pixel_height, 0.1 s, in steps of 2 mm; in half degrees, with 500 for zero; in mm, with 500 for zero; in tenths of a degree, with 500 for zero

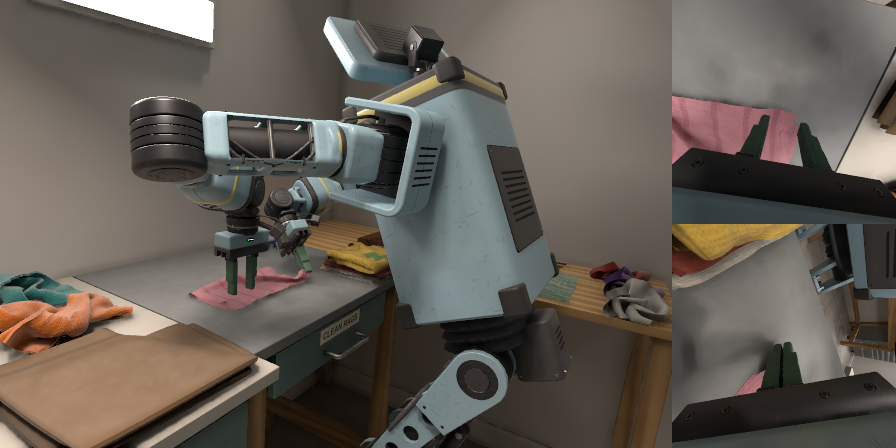R -54 338 1083, 45 71 -54, 41 -71 -58, 2. L -181 322 883, 0 100 0, -58 0 -82, 40. Base. Camera 1192, 1 19 98, 100 -7 0

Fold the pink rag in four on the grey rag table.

R306268427500500500534 B500500500
